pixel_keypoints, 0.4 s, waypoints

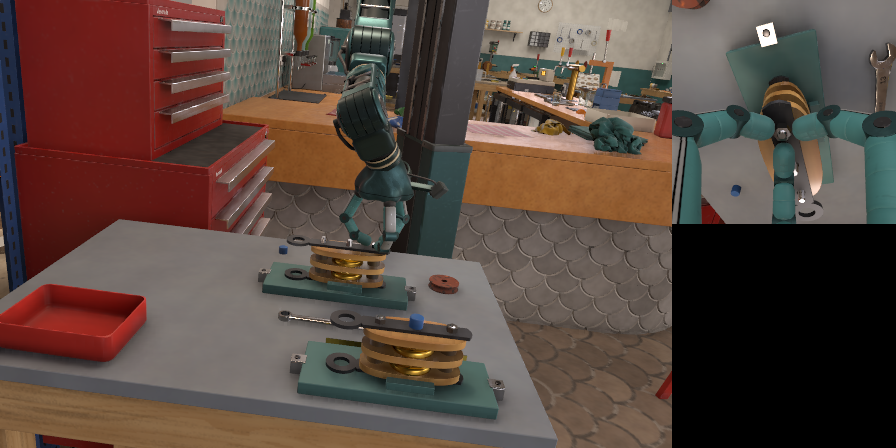R 69 41 937, -10 94 33, -74 15 -66, 18, tips 0 -18 137, 15 8 136, -15 9 137. Base. Camera 1277, 10 -94 -33

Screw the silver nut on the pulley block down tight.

R546435501544531499532536503t500505500i496498500m504498500 B500500500
